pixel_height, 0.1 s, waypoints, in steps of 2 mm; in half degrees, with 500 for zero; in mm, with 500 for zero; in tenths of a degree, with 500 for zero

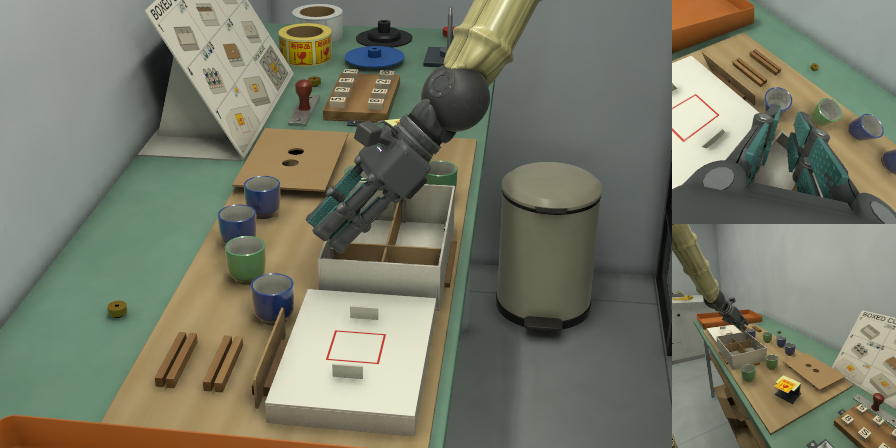R -23 690 1282, -70 69 -20, -28 -1 96, 21. Base. Camera 1614, -1 47 88, 100 3 0

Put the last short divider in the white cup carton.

R323234461500482500500 B500500500
